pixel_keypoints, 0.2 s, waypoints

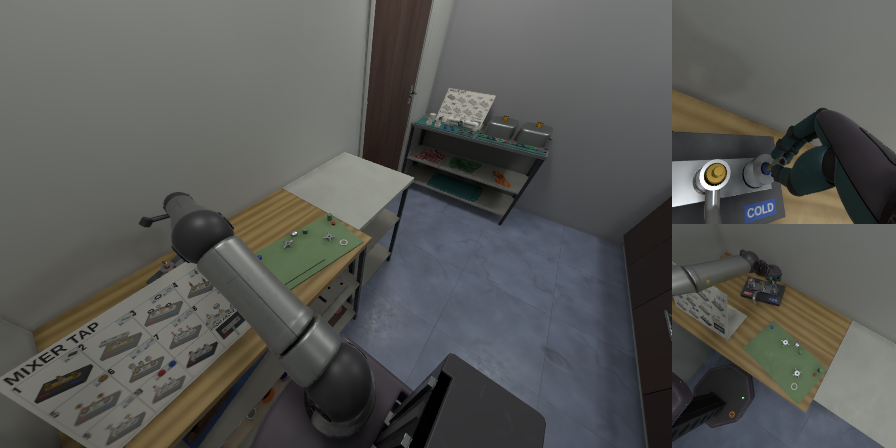R -546 30 888, -3 71 71, -58 -58 56, 5, tips 15 36 124, 23 55 125, 7 56 125, -10 43 56, -22 42 51. Base. Camera 756, 0 -73 -68

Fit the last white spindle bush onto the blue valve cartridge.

R345477504358513507358510499t501517494i499492497m499490495r500500500l501499500 B500500500
